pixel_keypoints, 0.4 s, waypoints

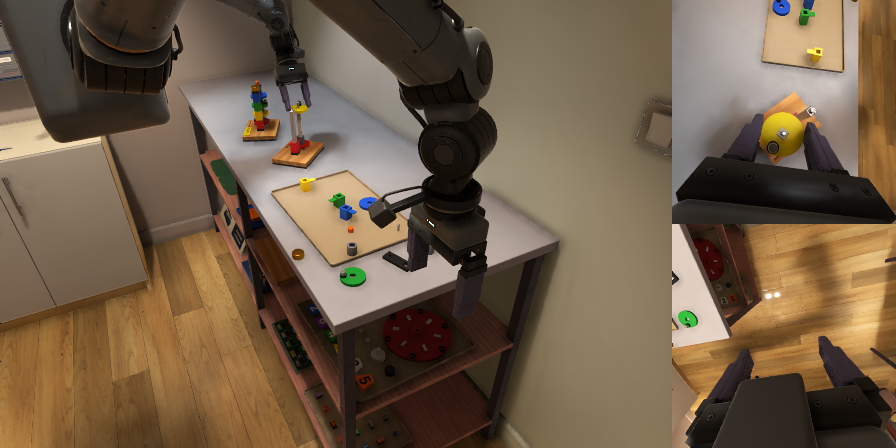R 141 80 630, 3 82 57, 43 50 -75, 94. L -119 -376 1465, 24 97 7, -92 25 -31, 57. Base. Camera 686, -3 -82 -57

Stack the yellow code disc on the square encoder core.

R611476500 L452279511452336512472331510 B500500500
